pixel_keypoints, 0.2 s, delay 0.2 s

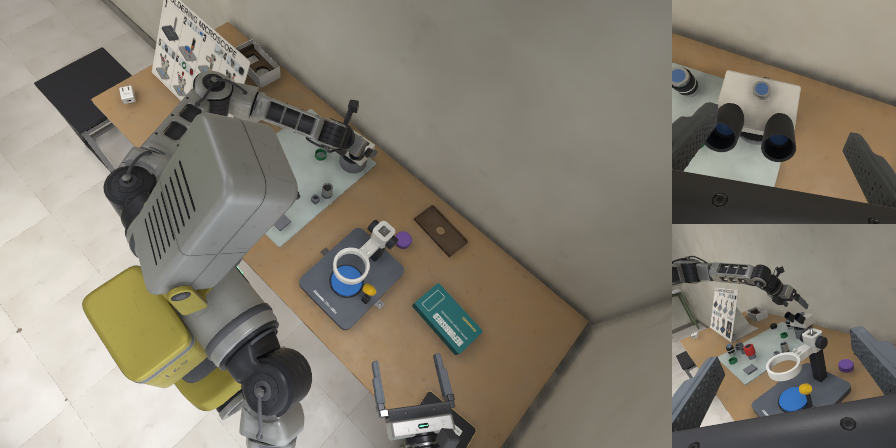R 134 265 784, -13 -87 48, 99 -8 12, 110. L 62 -239 1207, 34 -9 93, 77 59 -23, 110. Base. Camera 1170, 7 -43 -90

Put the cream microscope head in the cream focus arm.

R584813500 L506363542536389538500351539 B500500500
